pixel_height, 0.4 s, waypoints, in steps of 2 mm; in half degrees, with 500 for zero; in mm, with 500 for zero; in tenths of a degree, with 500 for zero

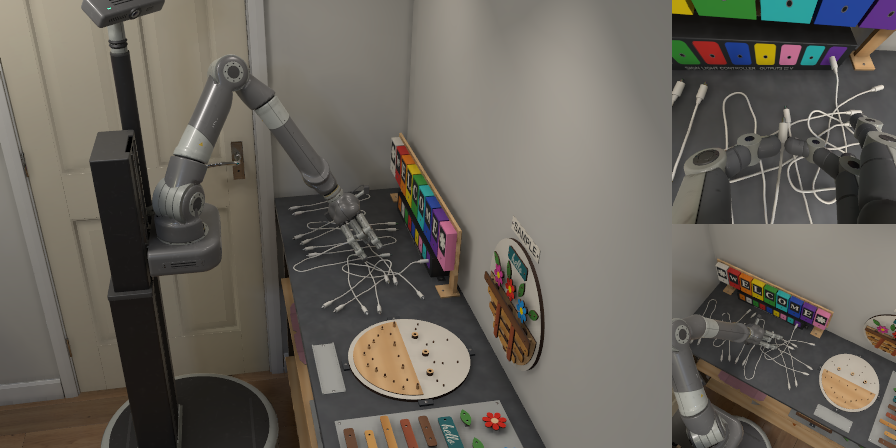R 98 1229 2016, 60 80 -8, 1 -11 -99, 3, tips 0 -16 159, 30 95 177, 0 11 162, -30 94 176. Base. Camera 2144, 0 50 86, 100 1 0

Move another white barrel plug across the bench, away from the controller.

R358233470497538500497t500521485i500499500m500468475r500500500 B500500500
